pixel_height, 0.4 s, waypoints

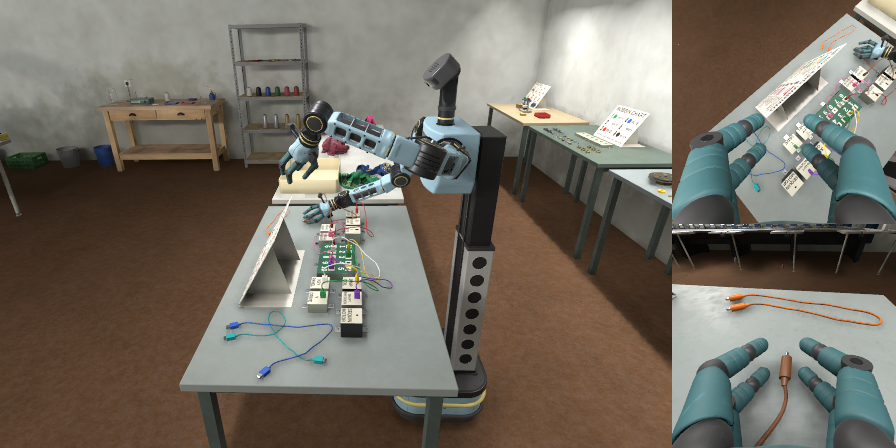R -166 860 1913, -91 41 -9, -10 0 99, 32, tips 19 -24 131, 19 24 131, -19 24 131, -19 -24 131. L -133 384 1181, -38 83 41, 74 0 68, 40, tips 19 28 131, 19 -28 131, -19 -28 131, -19 28 131. Base. Camera 888, -1 43 90, 100 2 0

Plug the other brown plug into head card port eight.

R306217027500500500484t500509500i500491500m500491500r500510500 L294173503500500500499t500500500i500500500m500500500r500500500 B500500500
